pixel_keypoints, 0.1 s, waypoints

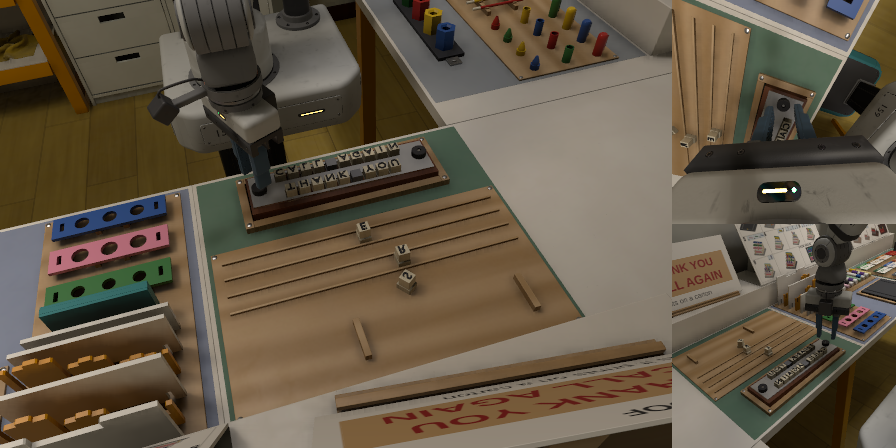R -111 -72 715, 7 66 75, -64 -55 54, 28. Camera 1349, -6 -65 -75

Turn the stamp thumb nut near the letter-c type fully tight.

R401310500428433500409407500
